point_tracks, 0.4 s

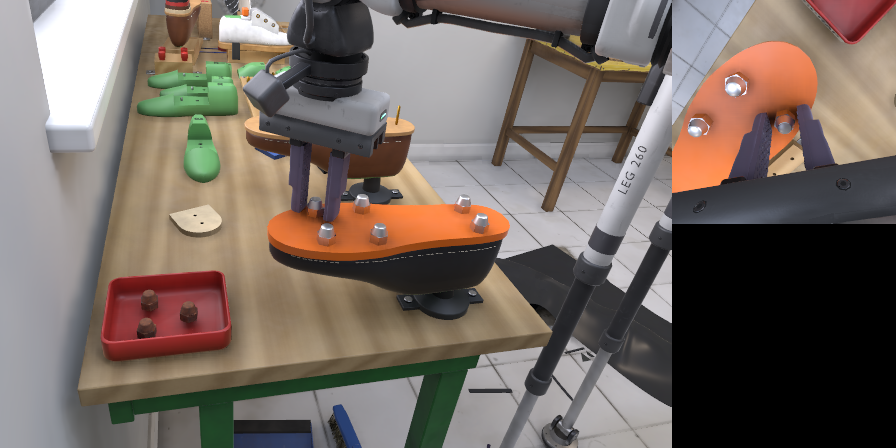R -21 -22 537, -10 85 52, -93 -27 26, 25. Camera 395, 10 -84 -53
0: (325.4, 86.7, 0.474)
1: (335.2, 207.5, 0.531)
2: (294.8, 196.0, 0.543)

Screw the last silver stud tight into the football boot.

0: (325.9, 86.0, 0.474)
1: (327.9, 201.2, 0.539)
2: (301.7, 200.9, 0.534)
